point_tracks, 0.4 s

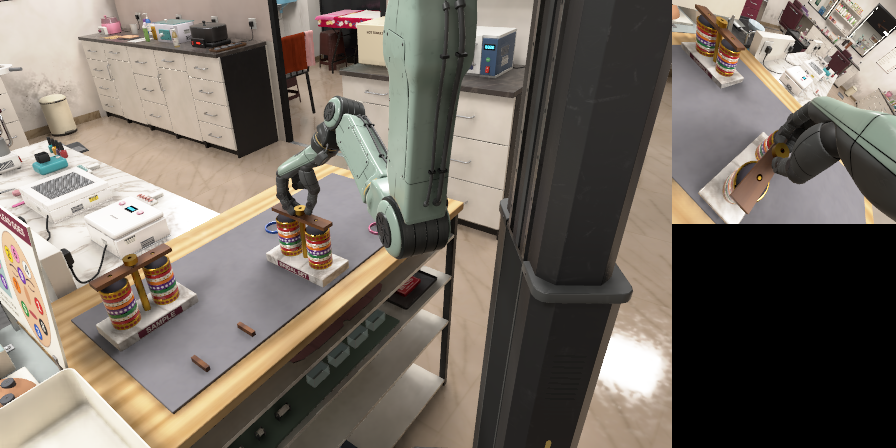R -85 -40 1148, 7 86 51, -90 -17 41, 18, tips 20 37 148, 31 75 149, 8 73 149, -13 48 76. Base. Camera 723, -7 -86 -51
0: (294.0, 160.2, 1.087)
1: (306.7, 207.6, 1.140)
2: (292.9, 205.2, 1.156)
3: (0.020, 0.037, 0.148)
4: (0.031, 0.075, 0.149)
5: (0.008, 0.073, 0.149)
6: (-0.013, 0.048, 0.076)
base: (0.000, 0.000, 0.000)

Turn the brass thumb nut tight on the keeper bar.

0: (293.9, 160.7, 1.087)
1: (303.3, 208.0, 1.142)
2: (295.9, 205.8, 1.155)
3: (0.023, 0.065, 0.138)
4: (0.028, 0.059, 0.144)
5: (0.007, 0.060, 0.143)
6: (-0.013, 0.049, 0.072)
